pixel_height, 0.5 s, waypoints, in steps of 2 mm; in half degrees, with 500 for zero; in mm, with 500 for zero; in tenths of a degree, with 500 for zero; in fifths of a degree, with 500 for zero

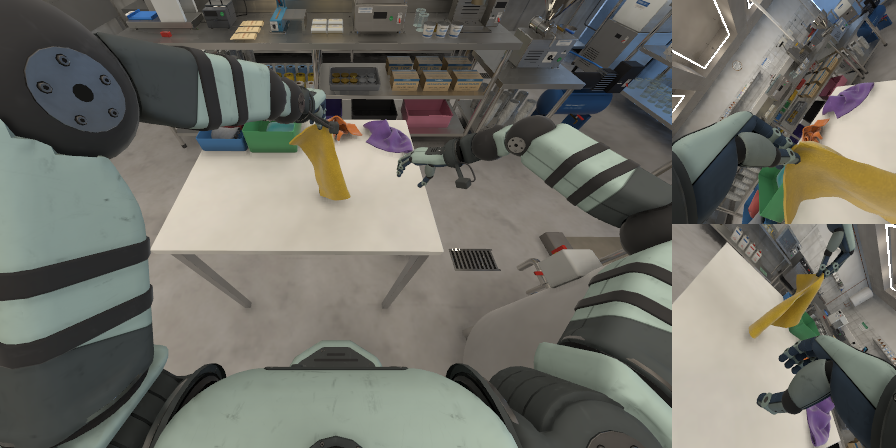R 207 449 453, -15 98 9, -84 -18 52, 50, tips 13 8 104, 18 70 105, 3 71 105, -11 71 102. L -39 329 529, 8 93 35, -23 36 -90, 0, tips 12 -32 106, 17 -43 106, 2 -43 108, -11 -38 102. Base. Head 0 56. Camera 1413, 0 83 56, 100 0 0

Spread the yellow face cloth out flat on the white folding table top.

R409177482500500500500t500499500i500501500m501500500r500500499 L320121542500500500501t503475491i499512496m502510495r500500500 B500500500
